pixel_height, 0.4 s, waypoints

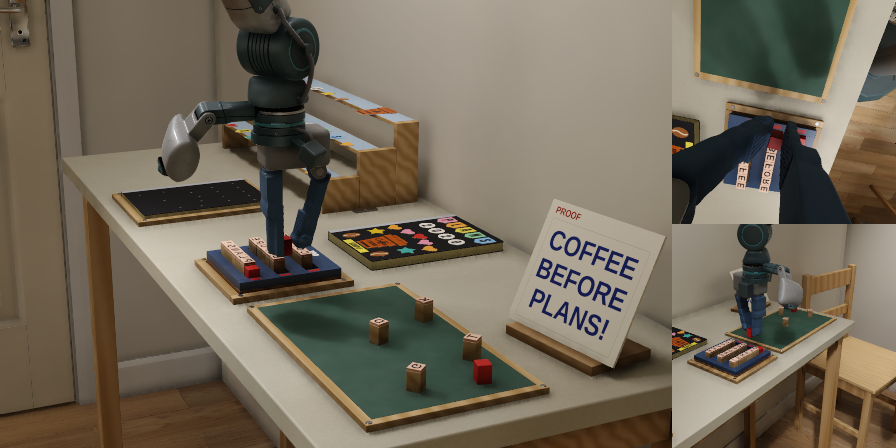R -68 442 1330, 0 100 0, -94 0 -33, 15. Camera 502, 0 30 95, 100 0 0

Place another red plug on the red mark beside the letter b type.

R277246052501491500497
